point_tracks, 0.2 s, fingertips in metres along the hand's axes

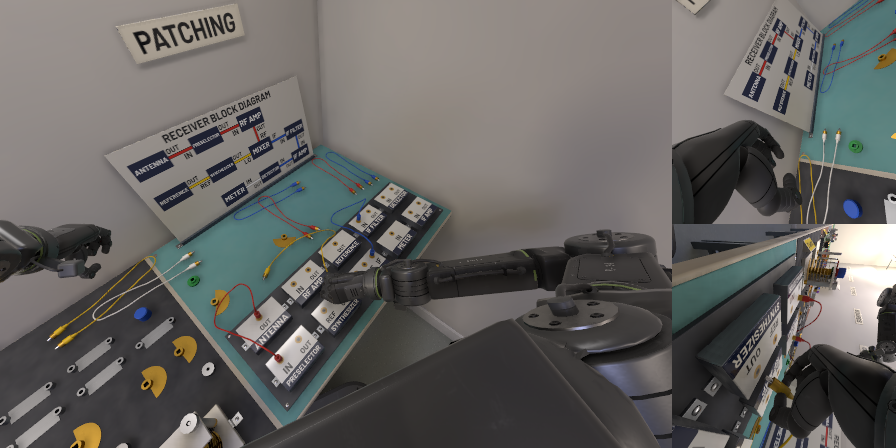R -15 136 586, -47 -17 87, -82 44 -36, 2, tips 15 28 90, 16 46 90, 5 38 52, -8 36 47, -18 35 43. L -436 69 455, -17 63 75, 11 77 -62, 12, tips 14 -22 90, 14 -57 91, 5 -37 63, -8 -33 56, -18 -32 50. Base. Head -22 51. Camera 1452, 0 -63 -78
0: (355.9, 302.1, 0.482)
1: (332.5, 277.4, 0.590)
2: (325.0, 282.1, 0.582)
3 thumb: (0.015, 0.028, 0.090)
4 index: (0.016, 0.046, 0.090)
5 middle: (0.005, 0.038, 0.052)
6 ring: (-0.008, 0.036, 0.047)
7 little: (-0.018, 0.035, 0.043)
10: (57.5, 218.3, 0.364)
11: (97.2, 267.7, 0.445)
12: (105.6, 252.6, 0.465)
13 thumb: (0.014, -0.022, 0.090)
14 index: (0.014, -0.057, 0.091)
15 middle: (0.005, -0.037, 0.063)
16 ring: (-0.008, -0.033, 0.056)
17 little: (-0.018, -0.032, 0.050)
base: (0.000, 0.000, 0.000)
head: (-0.377, 0.891)

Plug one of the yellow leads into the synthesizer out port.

0: (356.3, 304.7, 0.487)
1: (332.8, 280.0, 0.595)
2: (325.9, 284.3, 0.587)
3 thumb: (0.016, 0.040, 0.085)
4 index: (0.019, 0.034, 0.081)
5 middle: (0.005, 0.038, 0.053)
7 little: (-0.018, 0.034, 0.043)
10: (57.3, 218.4, 0.364)
11: (97.2, 267.7, 0.445)
12: (105.6, 252.7, 0.465)
13 thumb: (0.014, -0.021, 0.090)
16 ring: (-0.008, -0.034, 0.055)
17 little: (-0.017, -0.032, 0.050)
